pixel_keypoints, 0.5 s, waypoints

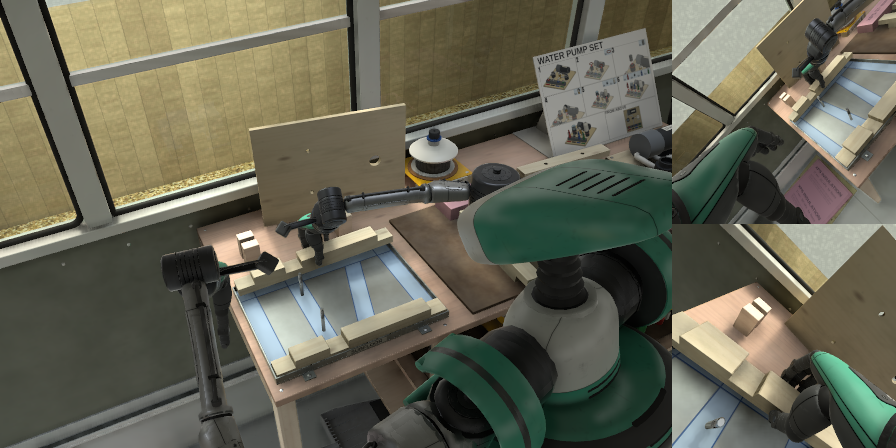R -50 69 1395, 9 78 61, -44 -52 73, 32, tips 15 23 124, 21 70 126, 4 70 125, -13 69 122, -27 69 109. L -187 150 1016, 5 80 60, 16 59 -79, 96, tips 15 12 123, 21 -106 124, 4 -106 125, -13 -107 122, -28 -104 102. Base. Camera 950, -6 -79 -60

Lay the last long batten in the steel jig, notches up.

R472486502480555506474542498t500534487i499480494m500491497r501494498l501499501 L376551500 B500500500
